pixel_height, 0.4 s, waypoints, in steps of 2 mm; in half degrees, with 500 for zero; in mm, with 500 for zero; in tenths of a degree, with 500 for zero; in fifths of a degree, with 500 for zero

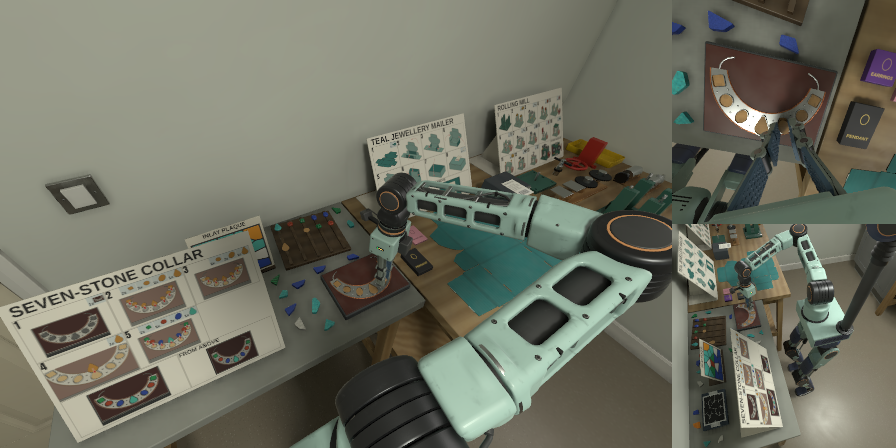R 129 644 483, 1 100 1, 57 -1 82, 17. Base. Head -29 43. Camera 1557, 0 68 73, 100 0 0

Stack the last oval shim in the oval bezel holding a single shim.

R382275455500501500505 B500500500
